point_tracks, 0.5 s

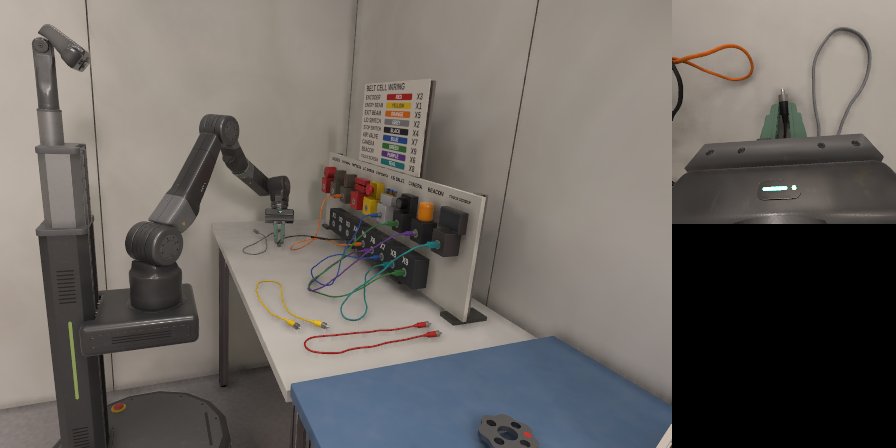R -220 62 1645, 2 97 -26, -98 -2 -17, 12. Base. Camera 1328, 7 -97 -25
0: (278.5, 209.4, 1.676)
1: (282.3, 239.2, 1.648)
2: (273.9, 239.0, 1.643)
base: (0.000, 0.000, 0.000)

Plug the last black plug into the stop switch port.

0: (278.5, 210.4, 1.677)
1: (284.2, 240.2, 1.650)
2: (271.9, 240.0, 1.642)
